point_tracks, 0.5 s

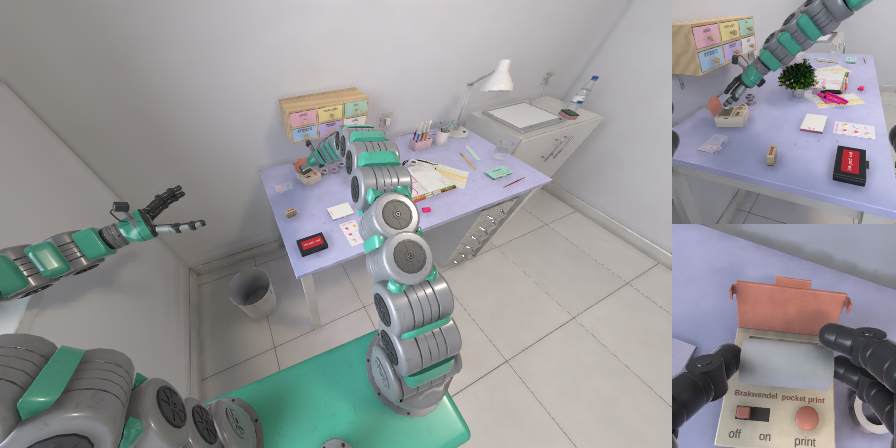R -142 -298 1104, -49 -2 87, 69 -62 37, 49, tips 0 -34 146, 12 29 146, -12 36 147. L -409 -46 618, 74 -47 49, 67 62 -41, 126, tips 0 75 145, 12 -74 147, -12 -74 147. Camera 738, 0 -65 -76
0: (316.1, 156.9, 1.000)
1: (300.9, 166.3, 1.092)
2: (311.2, 159.1, 1.117)
3: (0.000, -0.034, 0.146)
4: (0.012, 0.029, 0.146)
5: (-0.012, 0.036, 0.147)
10: (135.8, 226.8, 0.559)
11: (197.8, 222.6, 0.588)
12: (176.9, 191.4, 0.649)
13: (0.000, 0.075, 0.145)
14: (0.012, -0.074, 0.147)
15: (-0.012, -0.074, 0.147)

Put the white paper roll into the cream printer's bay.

0: (314.7, 161.7, 1.034)
1: (301.2, 169.4, 1.129)
2: (309.0, 163.8, 1.148)
3: (0.000, -0.033, 0.145)
4: (0.012, 0.027, 0.146)
5: (-0.012, 0.033, 0.146)
